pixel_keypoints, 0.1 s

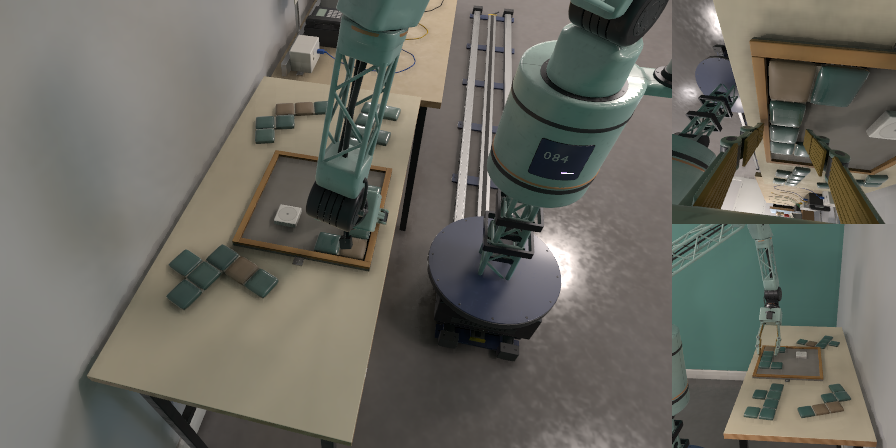R 63 -28 1148, 18 3 98, -96 -21 19, 80. Base. Camera 915, -1 -64 -77

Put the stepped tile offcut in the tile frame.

R517472492544484493505472493
